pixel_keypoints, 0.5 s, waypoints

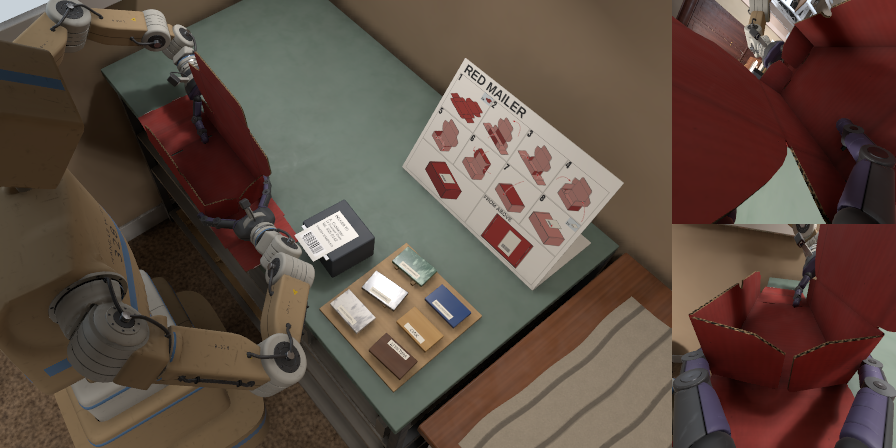R -236 -61 1457, -53 -54 65, 82 -52 23, 126, tips 0 -83 139, 0 88 139. L -277 -245 1529, 49 86 -17, -67 49 55, 76, tips 0 69 145, 0 -23 148. Base. Camera 1985, 0 -53 -84

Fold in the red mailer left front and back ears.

R421499498369478494425434499t500535511i500453511 L362289505375365505395333507t500499504i500500500 B500500500
